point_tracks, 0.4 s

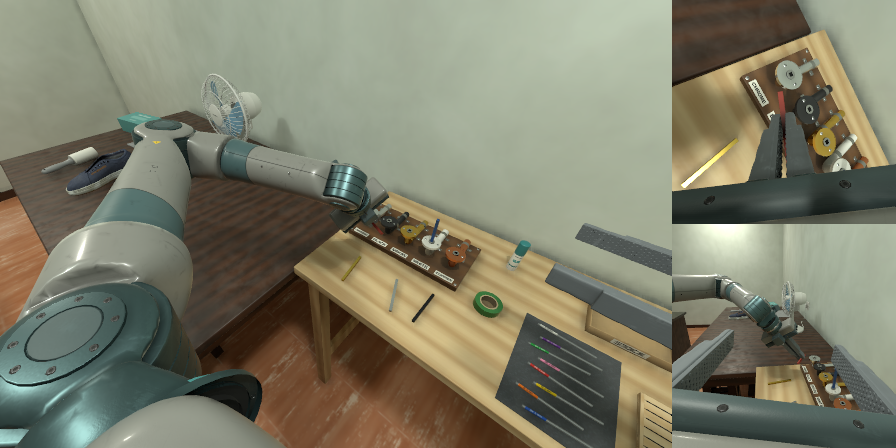R 301 37 349, -66 -43 61, 75 -33 58, 128. L 93 -9 752, 30 22 93, 76 -64 -9, 6. Camera 601, 0 -76 -65
0: (722.1, 312.8, 0.275)
1: (559.9, 278.8, 0.306)
2: (589.5, 232.1, 0.392)
10: (360.1, 207.3, 0.641)
11: (373.3, 216.6, 0.751)
12: (366.0, 222.8, 0.753)

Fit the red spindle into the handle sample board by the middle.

0: (721.9, 312.8, 0.275)
1: (559.7, 278.8, 0.306)
2: (589.4, 232.0, 0.392)
10: (353.1, 197.6, 0.651)
11: (368.3, 203.8, 0.761)
12: (366.6, 210.9, 0.760)
